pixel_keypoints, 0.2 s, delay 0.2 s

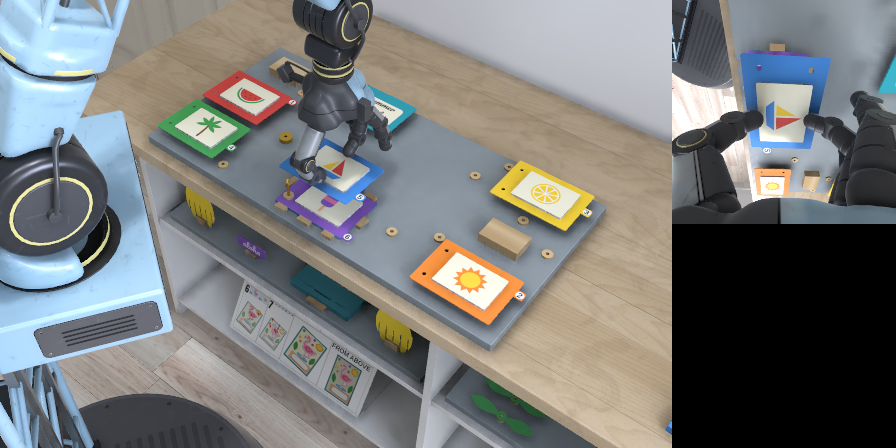R -2 -97 1294, 1 69 73, 64 -57 53, 51, tips 0 -39 164, 30 95 176, 0 36 166, -30 95 177. Camera 973, 0 -69 -72

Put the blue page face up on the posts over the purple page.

R501338491490442494512414489t500508497i500500500m500488496r500500500
